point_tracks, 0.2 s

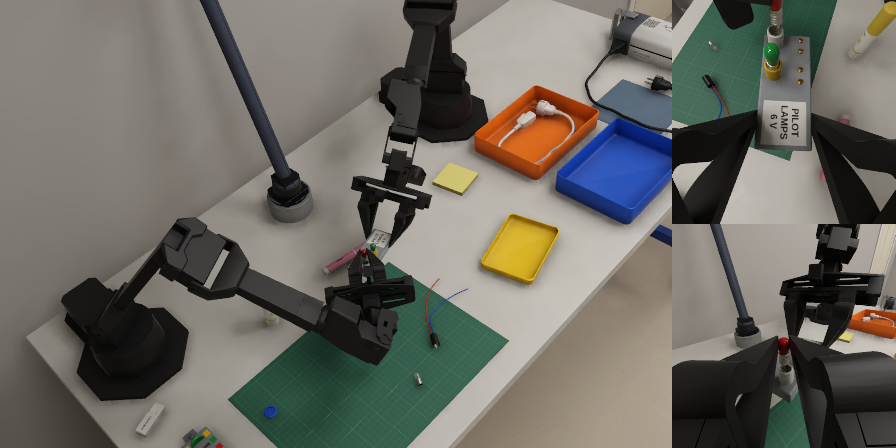R 51 57 1269, -7 -67 74, 99 -15 -4, 9. L 84 26 1351, -19 96 23, -86 -27 43, 45. Camera 1109, -11 -70 -71
0: (370.7, 305.8, 1.180)
1: (355.2, 256.4, 1.270)
2: (371.5, 253.9, 1.268)
10: (392.8, 175.5, 1.324)
11: (364.5, 232.0, 1.365)
12: (394.8, 241.7, 1.337)

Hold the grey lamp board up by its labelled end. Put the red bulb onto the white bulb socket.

0: (370.4, 306.3, 1.181)
1: (358.2, 255.6, 1.269)
2: (369.3, 254.0, 1.268)
10: (392.7, 175.5, 1.324)
11: (366.8, 232.8, 1.363)
12: (392.4, 240.9, 1.340)
